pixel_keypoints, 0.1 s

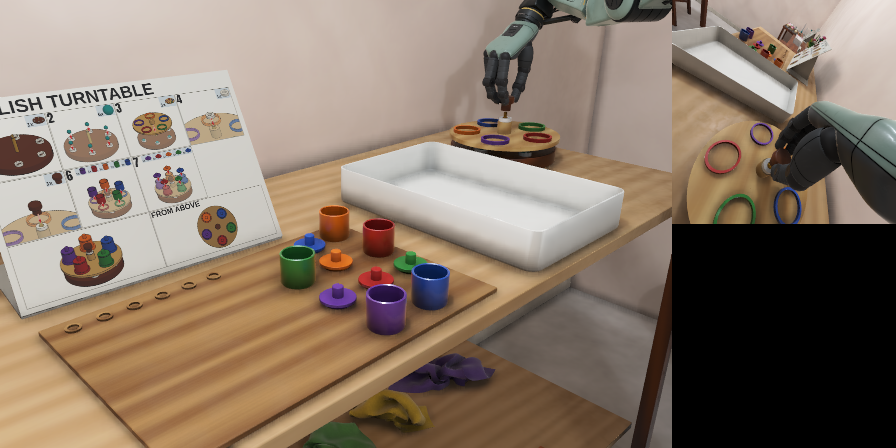R 392 -293 1479, 1 93 36, -83 21 -51, 25, tips 19 34 149, 31 77 150, 8 78 150, -13 52 67. Base. Camera 1245, -1 -92 -38

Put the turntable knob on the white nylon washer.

R674233503673313500665314505t501511497i499497499m500492497r500500500 B500500500
